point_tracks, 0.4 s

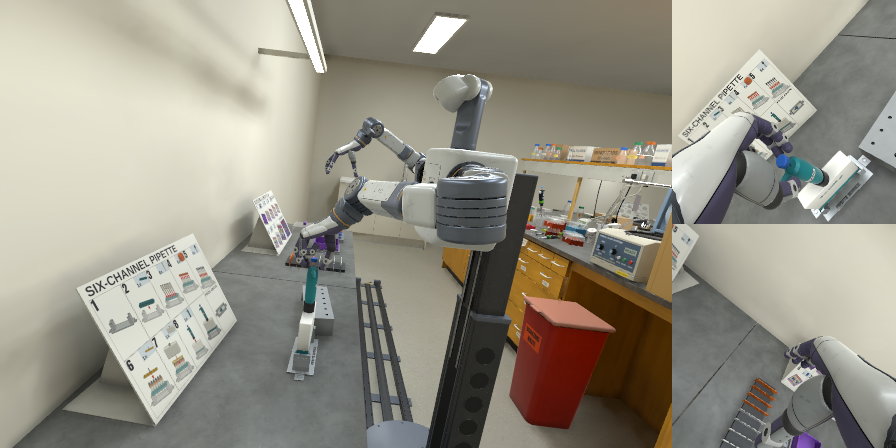R 24 -211 1424, -12 97 22, -99 -11 -4, 96, tips 15 -12 123, 21 106 124, 4 106 125, -13 107 122, -28 104 102. L -55 101 882, -13 96 23, 95 19 -26, 32, tips 15 -23 124, 23 -70 125, 6 -71 125, -10 -40 66, -21 -39 59. Base. Camera 565, 12 -97 -22
0: (344.6, 142.2, 1.398)
1: (354.8, 173.5, 1.426)
2: (327.0, 170.2, 1.421)
3: (0.015, -0.012, 0.123)
4: (0.021, 0.106, 0.124)
5: (0.004, 0.106, 0.125)
6: (-0.013, 0.107, 0.122)
7: (-0.028, 0.104, 0.102)
10: (319.0, 216.9, 0.854)
11: (323.1, 264.6, 0.875)
12: (304.1, 260.1, 0.889)
13: (0.015, -0.023, 0.124)
14: (0.023, -0.070, 0.125)
15: (0.006, -0.071, 0.125)
16: (-0.010, -0.040, 0.066)
17: (-0.021, -0.039, 0.059)
base: (0.000, 0.000, 0.000)

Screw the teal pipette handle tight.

0: (344.4, 142.4, 1.398)
1: (354.7, 173.7, 1.426)
2: (326.9, 170.4, 1.422)
10: (317.4, 230.5, 0.862)
11: (319.4, 276.2, 0.890)
12: (303.5, 273.9, 0.890)
13: (0.015, -0.027, 0.124)
14: (0.023, -0.063, 0.125)
15: (0.006, -0.065, 0.125)
